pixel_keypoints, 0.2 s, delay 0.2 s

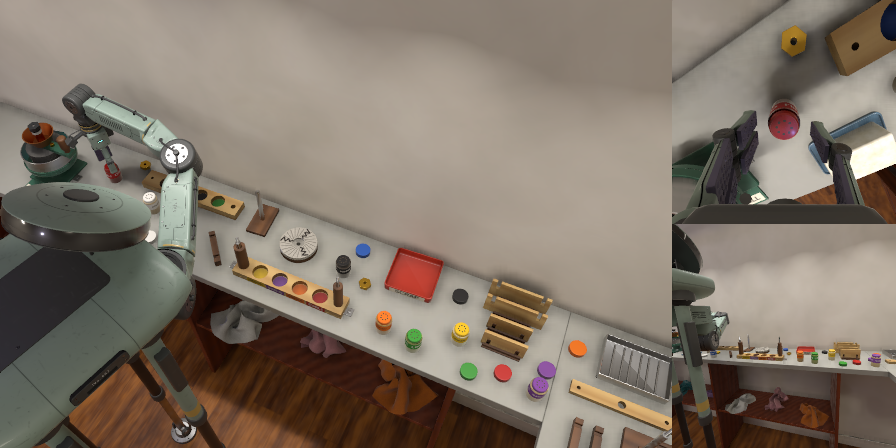R -708 -195 1822, 1 61 79, 57 65 -50, 62. Base. Camera 1405, -1 -60 -80

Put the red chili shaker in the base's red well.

R262371510271403507279421512
